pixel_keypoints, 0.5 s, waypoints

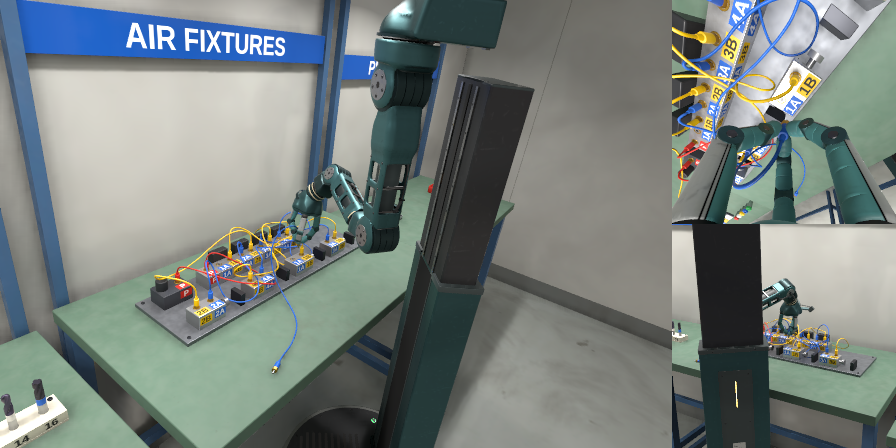R -115 47 1306, -27 91 33, 80 40 -45, 6, tips 0 -12 151, 10 6 151, -9 5 150. Base. Camera 730, 12 -90 -41

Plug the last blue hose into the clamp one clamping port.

R466482517454529520461536515t500521488i474485481m524486482 B500500500
